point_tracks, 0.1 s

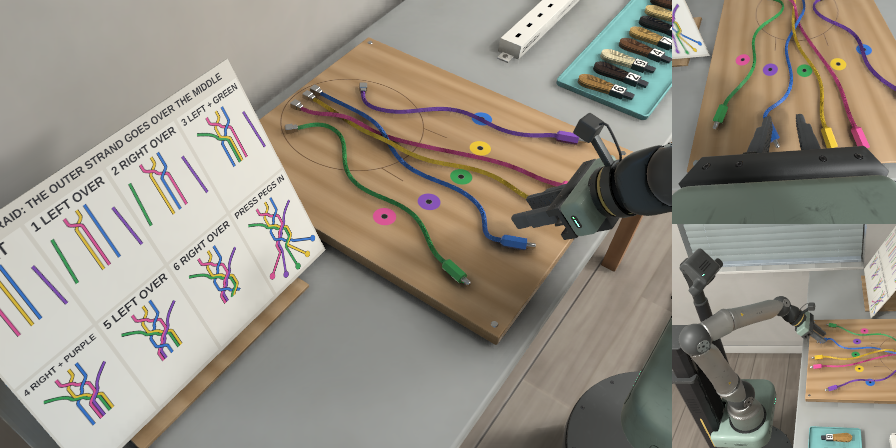R 266 -18 948, -54 17 83, 61 -60 52, 34. Camera 751, 0 -66 -75
0: (604.1, 191.7, 0.849)
1: (519.6, 221.4, 0.934)
2: (537.7, 198.3, 0.962)

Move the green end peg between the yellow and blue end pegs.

0: (575.4, 216.7, 0.823)
1: (491.3, 237.5, 0.913)
2: (514.2, 215.6, 0.939)
